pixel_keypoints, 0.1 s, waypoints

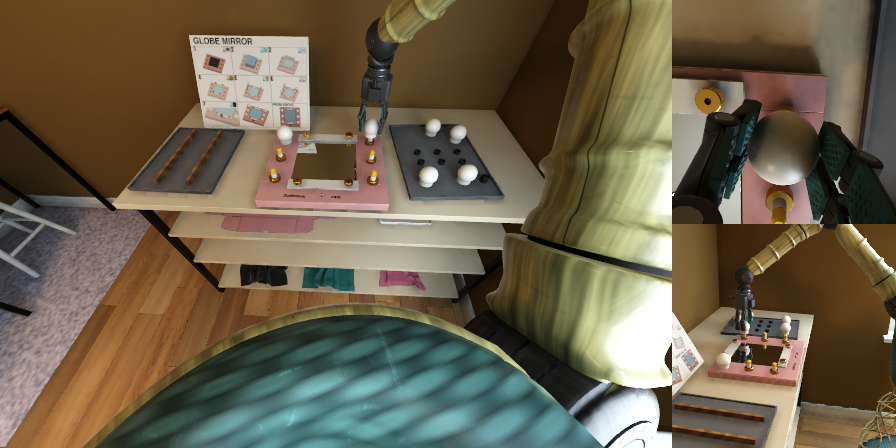R 118 -329 788, 0 61 79, 96 22 -17, 48. Base. Head -19 52. Camera 521, 0 -61 -79

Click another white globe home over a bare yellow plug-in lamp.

R537317551525367543541371547 E500500
